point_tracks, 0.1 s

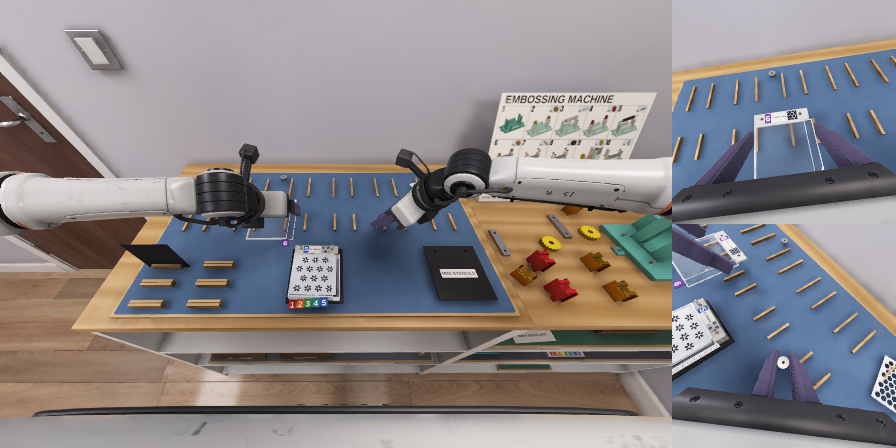R 114 -7 584, -35 28 89, 70 -55 45, 21. L -160 -32 575, 0 3 100, 100 -1 0, 111. Base. Head 0 50. Camera 1352, 0 -64 -77
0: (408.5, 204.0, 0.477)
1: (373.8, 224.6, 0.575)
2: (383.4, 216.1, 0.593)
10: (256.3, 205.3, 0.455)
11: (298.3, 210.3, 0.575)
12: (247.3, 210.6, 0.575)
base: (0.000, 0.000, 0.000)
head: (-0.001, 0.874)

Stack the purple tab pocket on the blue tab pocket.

0: (418.7, 215.6, 0.464)
1: (382.8, 233.8, 0.564)
2: (389.9, 227.0, 0.578)
10: (262.8, 220.8, 0.424)
11: (304.9, 223.0, 0.544)
12: (252.7, 223.3, 0.544)
head: (0.002, 0.873)
